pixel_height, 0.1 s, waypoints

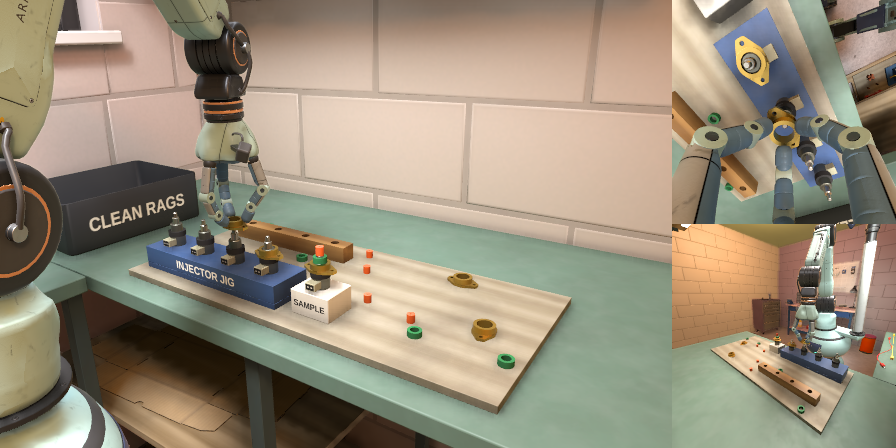R -170 266 828, 0 100 0, -100 0 7, 25, tips 0 -21 146, 18 10 146, -17 10 146. Base. Camera 398, -1 33 94, 100 2 0

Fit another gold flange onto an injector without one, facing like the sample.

R232216127500501500485t500505499i495497498m504498498 B500500500
